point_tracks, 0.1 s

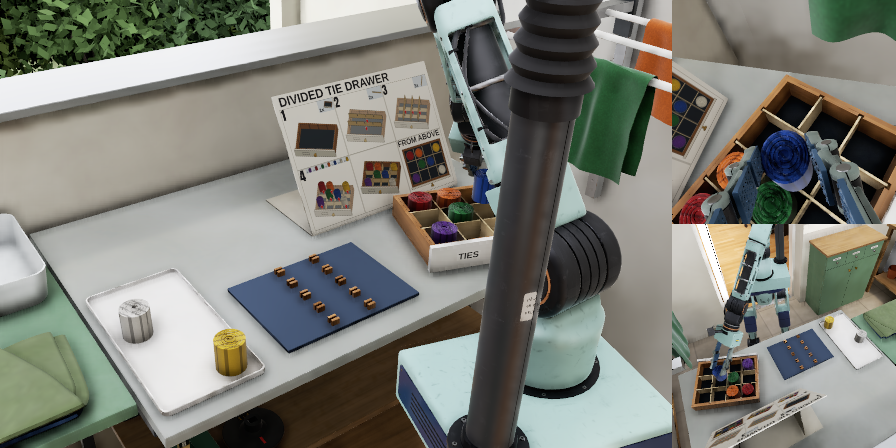R 305 -110 1484, 27 35 90, 90 23 -36, 45. Base. Camera 816, 1 -86 -51
0: (479.6, 142.7, 1.377)
1: (469.5, 165.7, 1.496)
2: (500.9, 172.2, 1.473)
base: (0.000, 0.000, 0.000)

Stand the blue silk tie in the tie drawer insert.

0: (485.7, 146.4, 1.389)
1: (477.8, 168.6, 1.509)
2: (507.5, 175.5, 1.484)
